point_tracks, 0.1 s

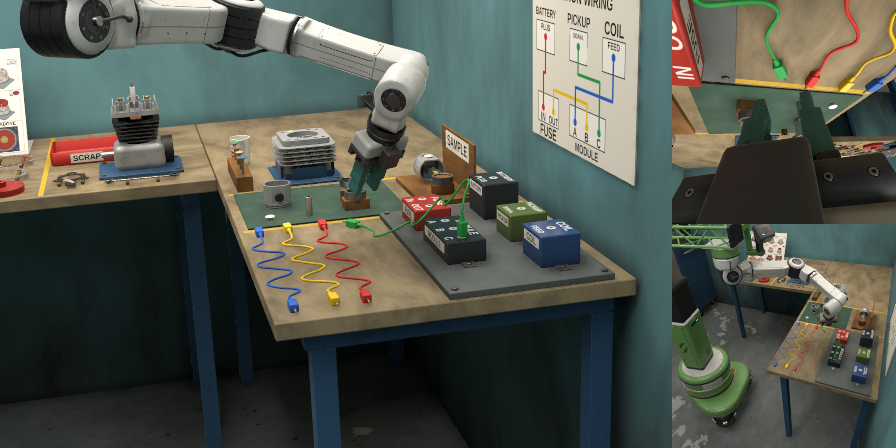R 53 -75 2037, -26 70 66, -80 23 -56, 32. Base. Camera 631, -5 -95 -30
0: (381.5, 134.5, 1.958)
1: (373.9, 180.1, 2.051)
2: (352.4, 185.8, 2.023)
base: (0.000, 0.000, 0.000)

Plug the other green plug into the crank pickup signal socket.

0: (385.5, 137.7, 1.975)
1: (375.8, 185.5, 2.064)
2: (356.4, 191.6, 2.031)
